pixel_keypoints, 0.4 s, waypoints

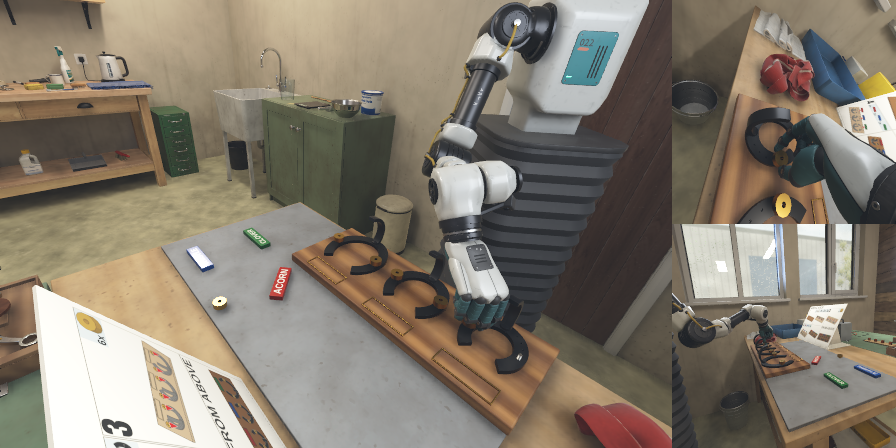R 228 160 537, -5 86 50, 29 49 -82, 5, tips 4 32 124, 24 59 126, 6 45 69, -10 42 62, -22 41 56. Base. Camera 447, 5 -87 -50

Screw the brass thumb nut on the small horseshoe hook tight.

R654554501630634497638646505t513508498i492493497m500500499r500500500l501500499 B500500500
